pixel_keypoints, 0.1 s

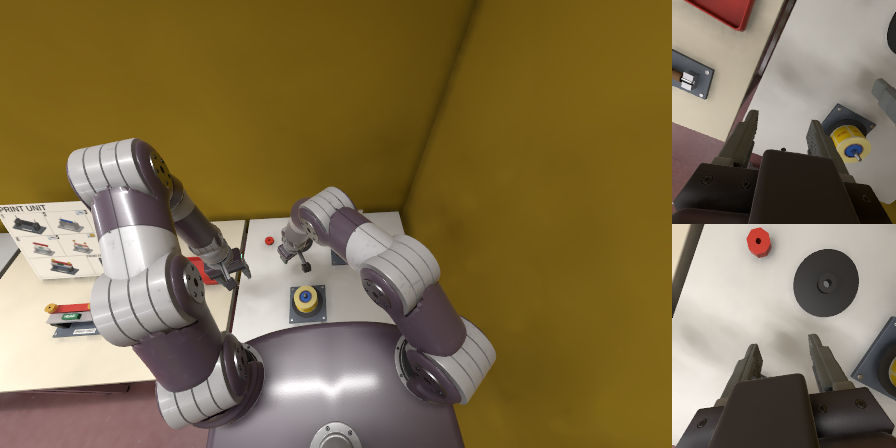R -160 111 912, -20 37 91, 74 -54 39, 59. L -308 165 770, 0 57 82, 93 -30 21, 62. Base. Camera 905, 0 -58 -82

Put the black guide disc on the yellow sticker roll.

R460516556451536556466522547 L386551500413571500387585500 B500500500
